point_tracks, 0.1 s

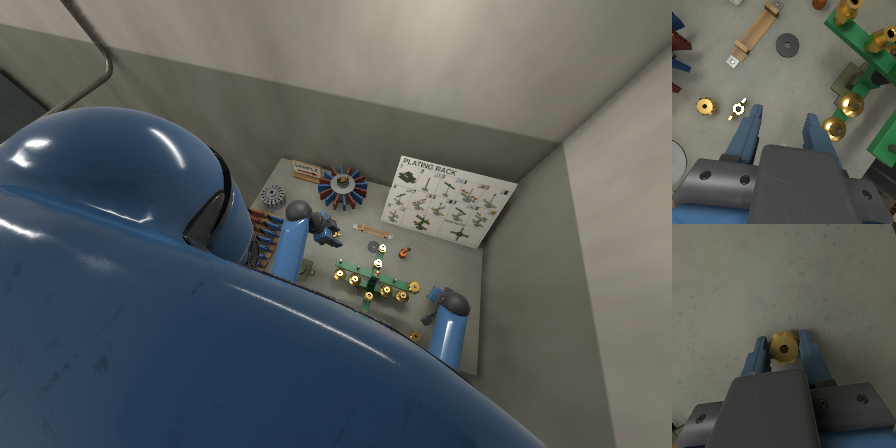R 381 279 855, 22 22 95, 77 56 -31, 36. L 3 48 826, 48 35 80, 15 87 -47, 50. Base. Camera 1751, 0 -48 -88
0: (444.4, 300.8, 0.740)
1: (430.1, 292.5, 0.863)
2: (443.7, 302.4, 0.846)
10: (317.7, 224.6, 0.730)
11: (337.2, 245.0, 0.809)
12: (334.3, 227.7, 0.842)
base: (0.000, 0.000, 0.000)

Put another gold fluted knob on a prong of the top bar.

0: (448.0, 300.1, 0.715)
1: (433.9, 292.7, 0.836)
2: (445.0, 300.4, 0.823)
10: (318.0, 223.4, 0.741)
11: (337.6, 242.3, 0.823)
12: (333.1, 225.6, 0.856)
